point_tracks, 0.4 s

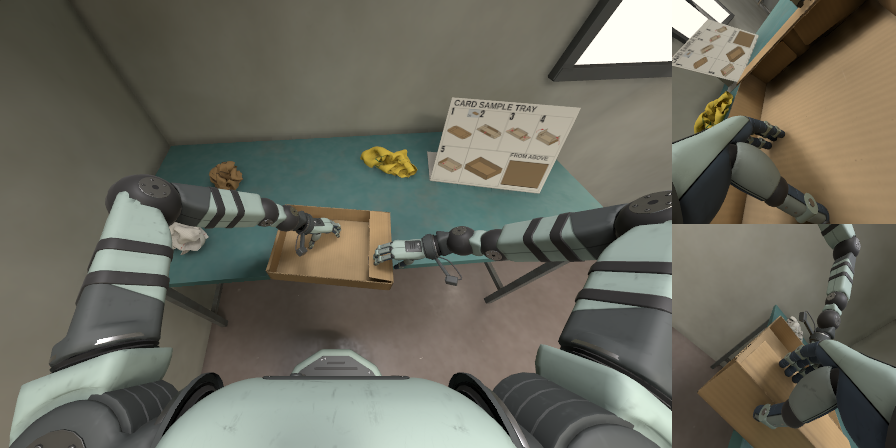R 147 114 648, -37 51 78, -93 -27 -26, 52, tips 13 8 105, 18 74 105, 4 71 105, -10 71 103. L -37 54 764, 2 56 83, -89 39 -24, 81, tips 14 14 102, 17 -87 105, 4 -94 103, -10 -90 103. Base. Head 0 55. Camera 1467, 0 -57 -82
0: (413.2, 244.7, 0.554)
1: (397.3, 265.8, 0.657)
2: (375.4, 260.2, 0.638)
3: (0.013, 0.008, 0.105)
4: (0.018, 0.074, 0.105)
5: (0.004, 0.071, 0.105)
6: (-0.010, 0.071, 0.103)
10: (321.4, 218.6, 0.664)
11: (310.3, 245.3, 0.752)
12: (337.2, 233.0, 0.776)
13: (0.014, 0.014, 0.102)
14: (0.017, -0.087, 0.105)
15: (0.004, -0.094, 0.103)
16: (-0.010, -0.090, 0.103)
base: (0.000, 0.000, 0.000)
head: (0.000, 0.959)

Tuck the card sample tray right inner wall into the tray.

0: (410.2, 244.2, 0.566)
1: (394.0, 265.0, 0.668)
2: (373.6, 259.5, 0.649)
3: (0.013, 0.012, 0.105)
4: (0.018, 0.070, 0.106)
5: (0.004, 0.072, 0.106)
6: (-0.011, 0.069, 0.103)
10: (320.6, 221.6, 0.676)
11: (309.7, 247.7, 0.761)
12: (335.2, 236.4, 0.786)
13: (0.013, 0.007, 0.104)
14: (0.017, -0.086, 0.105)
15: (0.003, -0.089, 0.106)
base: (0.000, 0.000, -0.001)
